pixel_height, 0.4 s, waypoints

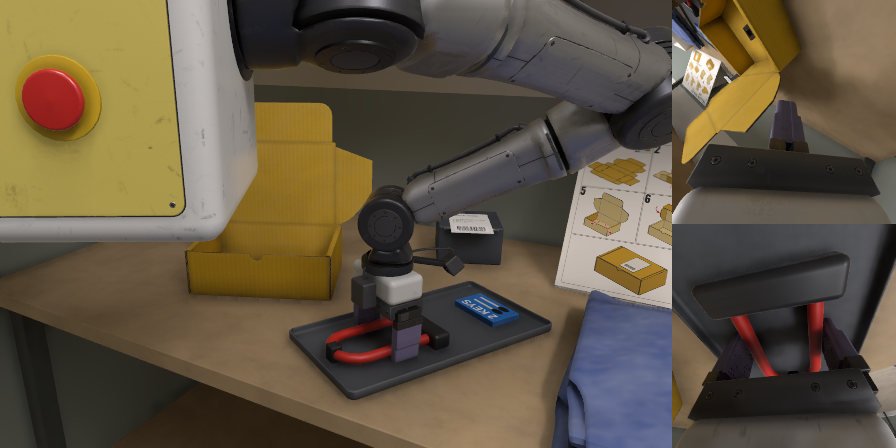R 67 399 709, 0 100 0, 49 0 -87, 82. L -328 250 1059, 70 71 -8, -46 54 71, 0. Base. Camera 417, 0 31 95, 100 1 0

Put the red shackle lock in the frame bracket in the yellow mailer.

R377272105500511500488 L163174167 B500500500
